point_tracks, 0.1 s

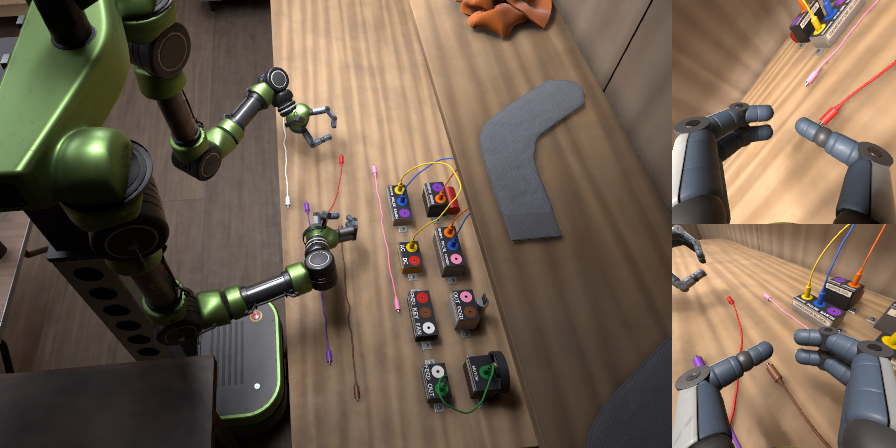R 23 -19 1460, 52 -46 72, 85 37 -38, 21, tips 0 -20 130, 12 18 130, -12 18 130. L -6 -282 1642, 93 34 16, -37 89 25, 21, tips 0 20 130, 12 -18 130, -12 -18 131. Base. Camera 1284, 0 -57 -82
0: (319.3, 237.2, 1.374)
1: (337.0, 213.4, 1.468)
2: (349.7, 218.9, 1.452)
3: (0.000, -0.020, 0.130)
4: (0.012, 0.018, 0.130)
5: (-0.012, 0.018, 0.130)
10: (296.4, 116.5, 1.624)
11: (330.7, 137.3, 1.647)
12: (335.6, 124.8, 1.637)
13: (0.000, 0.020, 0.130)
14: (0.012, -0.018, 0.130)
15: (-0.012, -0.018, 0.131)
base: (0.000, 0.000, 0.000)

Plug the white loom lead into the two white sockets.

0: (312.1, 223.4, 1.380)
1: (320.0, 209.3, 1.494)
2: (333.7, 211.6, 1.483)
3: (0.000, -0.019, 0.129)
4: (0.012, 0.019, 0.130)
10: (284.2, 99.8, 1.651)
11: (314.0, 123.6, 1.702)
12: (320.8, 113.0, 1.685)
13: (0.000, 0.019, 0.130)
15: (-0.012, -0.019, 0.131)
